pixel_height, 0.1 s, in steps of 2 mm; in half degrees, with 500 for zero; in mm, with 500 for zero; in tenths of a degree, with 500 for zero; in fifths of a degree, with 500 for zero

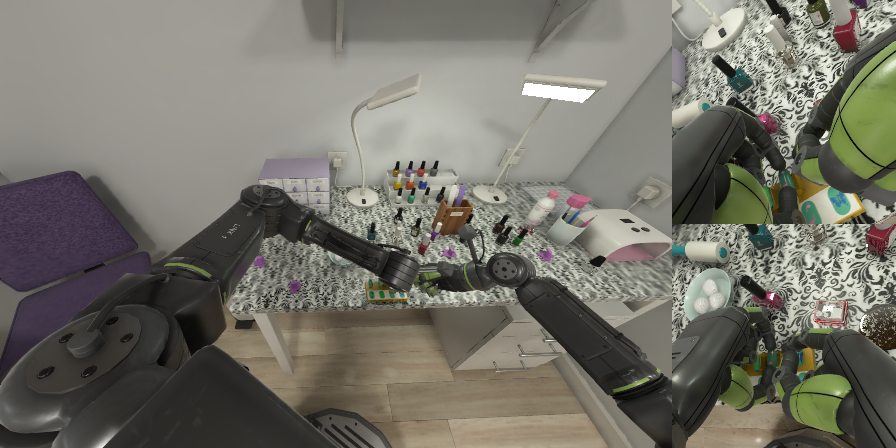R 180 507 309, -83 50 -24, 10 56 83, 0, tips 33 78 95, 29 110 121, 5 40 64, -10 37 59, -22 37 55. L 151 550 359, 9 100 0, 0 0 -100, 8, tips 18 -30 107, 18 -62 108, 6 -44 64, -10 -42 57, -22 -41 52. Base. Head 31 42. Camera 1331, 0 68 74, 100 0 0

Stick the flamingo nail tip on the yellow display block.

R405289411t500500500i500500500m500500500r500500500l500500500 L389282388500498500492t500499499i501504498m500500500r500500500l501500500 B500500500 E500500
